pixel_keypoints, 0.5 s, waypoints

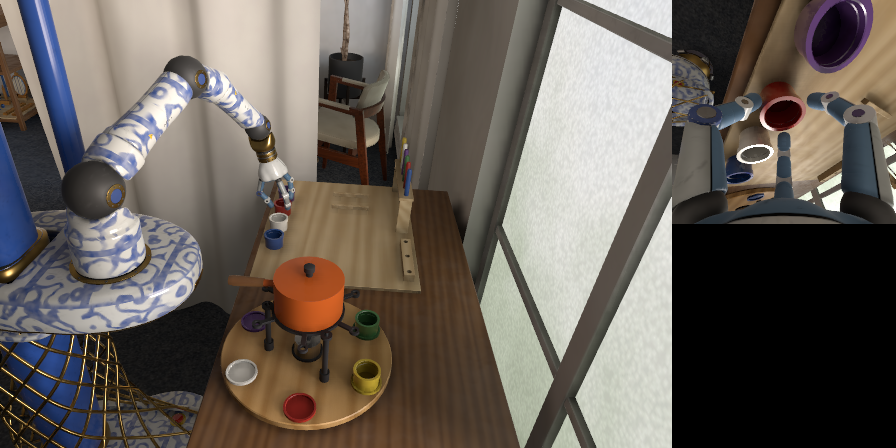R -167 -71 1548, 23 83 51, 97 -17 -16, 59, tips 0 -37 147, 33 19 147, -33 19 147. Base. Camera 840, 5 -84 -54

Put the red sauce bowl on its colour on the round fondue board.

R435416501438468500455464503t500515495i481488493m519489493 B500500500
